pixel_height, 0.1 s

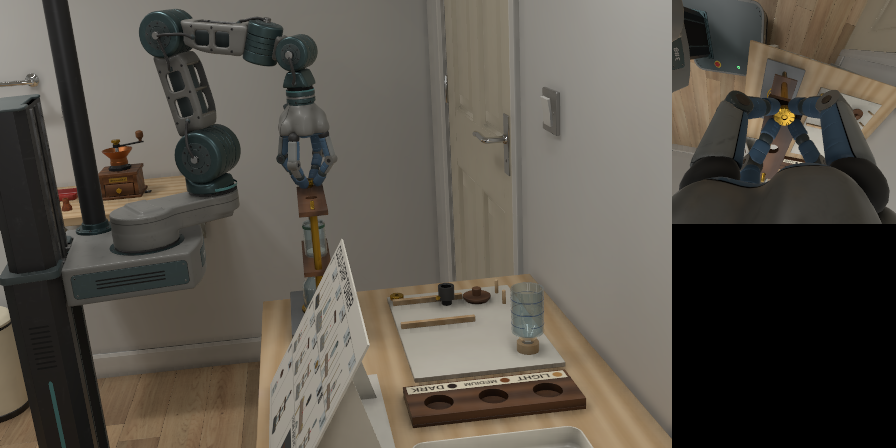R -93 400 1653, -1 100 0, 90 1 -43, 22, tips 0 -20 156, 21 0 156, 0 21 156, -20 0 157. Base. Camera 692, -2 29 96, 100 8 0

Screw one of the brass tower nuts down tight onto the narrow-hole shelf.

R308177292500555500486t500515492i478500488m500478488r524500486 B500500500
